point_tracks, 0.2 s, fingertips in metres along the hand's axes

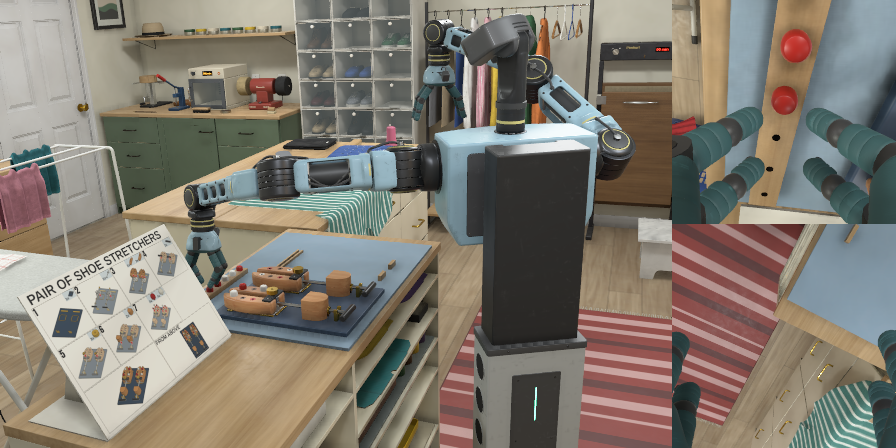R 287 -309 1901, 4 95 32, -100 7 -7, 112, tips 19 -66 131, 19 66 131, -19 66 131, -19 -66 131. L -337 147 1758, 2 98 18, 97 2 -23, 25, tips 18 21 131, 19 -21 131, -19 -21 131, -19 21 131. Base. Camera 1605, -5 -95 -31
0: (438.0, 68.9, 1.863)
1: (460.8, 111.3, 1.906)
2: (414.5, 113.9, 1.896)
3 thumb: (0.019, -0.066, 0.131)
4 index: (0.019, 0.066, 0.131)
5 middle: (-0.019, 0.066, 0.131)
6 ring: (-0.019, -0.066, 0.131)
10: (202.1, 234.4, 1.737)
11: (212.8, 280.2, 1.753)
12: (196.5, 279.5, 1.763)
13 thumb: (0.018, 0.021, 0.131)
14 index: (0.019, -0.021, 0.131)
15 middle: (-0.019, -0.021, 0.131)
16 ring: (-0.019, 0.021, 0.131)
base: (0.000, 0.000, 0.000)

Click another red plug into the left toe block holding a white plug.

0: (437.9, 69.0, 1.863)
1: (460.7, 111.4, 1.906)
2: (414.3, 114.0, 1.897)
10: (202.7, 240.2, 1.742)
11: (213.3, 285.9, 1.758)
12: (196.9, 285.1, 1.768)
13 thumb: (0.019, 0.020, 0.131)
